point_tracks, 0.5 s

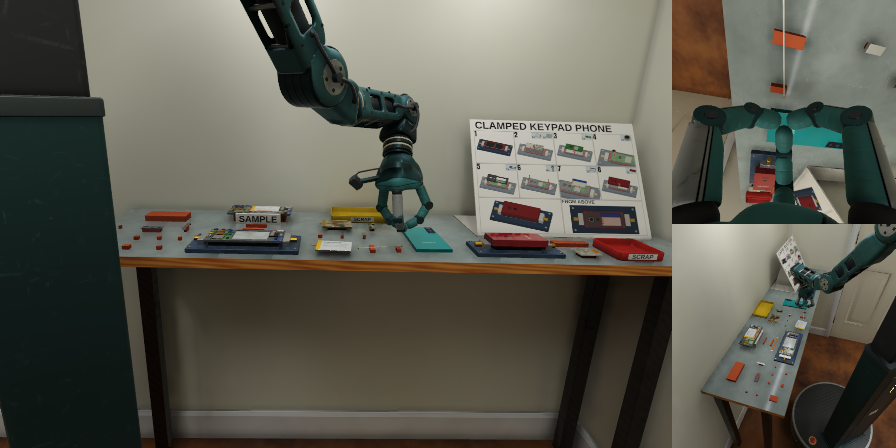R 143 12 886, 15 94 31, 28 -34 90, 8, tips 0 -12 137, 11 6 136, -10 6 137. Base. Camera 296, 3 -96 -28
0: (397.7, 172.6, 0.849)
1: (402.5, 230.9, 0.873)
2: (404.4, 226.3, 0.898)
3: (0.000, -0.012, 0.137)
4: (0.011, 0.006, 0.136)
5: (-0.010, 0.006, 0.137)
base: (0.000, 0.000, 0.000)

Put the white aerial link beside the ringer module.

0: (396.9, 182.5, 0.854)
1: (401.8, 240.2, 0.879)
2: (403.6, 235.4, 0.904)
4: (0.010, 0.006, 0.137)
